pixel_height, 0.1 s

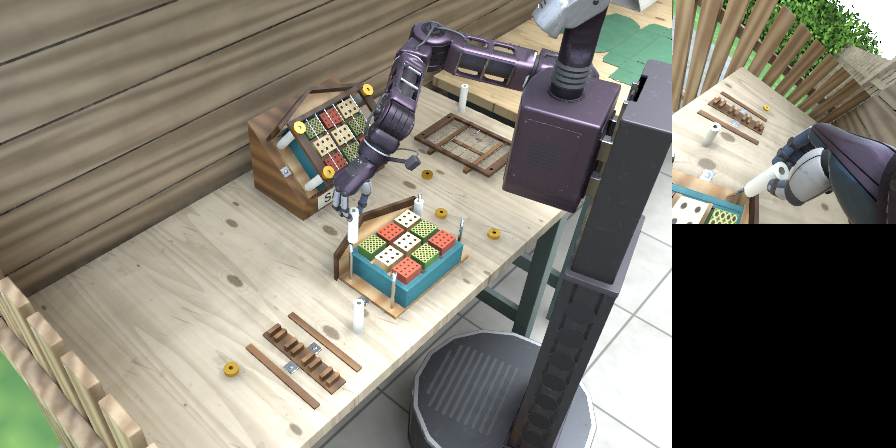R 30 872 988, 0 100 0, -86 0 -51, 13, tips 13 25 104, 21 51 106, 6 50 105, -8 36 47, -17 33 44. Base. Camera 1076, 0 67 74, 100 0 0

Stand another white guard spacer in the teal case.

R350212202497500500487t501513496i498493498m500496498r500500500l500500500 B500500500
